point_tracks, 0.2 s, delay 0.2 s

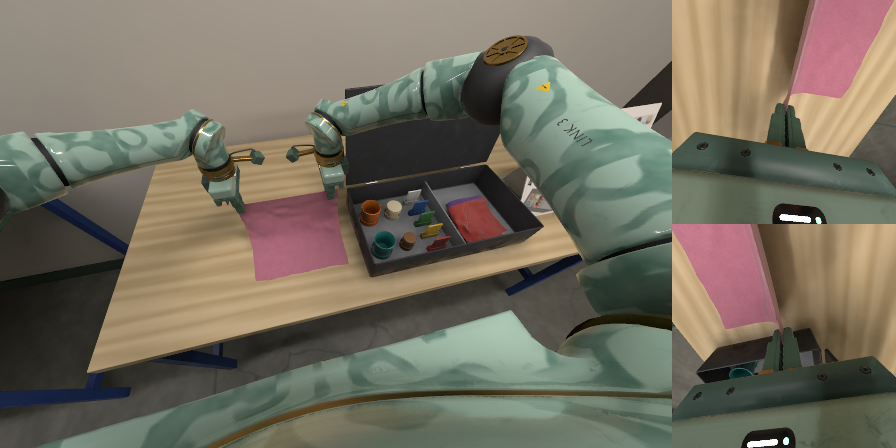R -16 -85 627, 0 57 82, -22 -80 56, 2. L -253 -45 592, 0 57 82, 21 80 -56, 2. Base. Head -14 55. Camera 604, 0 -57 -82
0: (328.1, 158.2, 0.529)
1: (330.2, 195.7, 0.621)
2: (328.6, 190.0, 0.634)
10: (220.1, 171.6, 0.494)
11: (239.3, 209.3, 0.586)
12: (239.5, 203.0, 0.598)
base: (0.000, 0.000, 0.000)
head: (-0.242, 0.961)

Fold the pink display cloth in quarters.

0: (328.9, 160.3, 0.528)
1: (330.8, 197.0, 0.622)
2: (329.3, 191.7, 0.633)
10: (220.5, 174.3, 0.491)
11: (239.5, 210.9, 0.585)
12: (239.6, 205.0, 0.596)
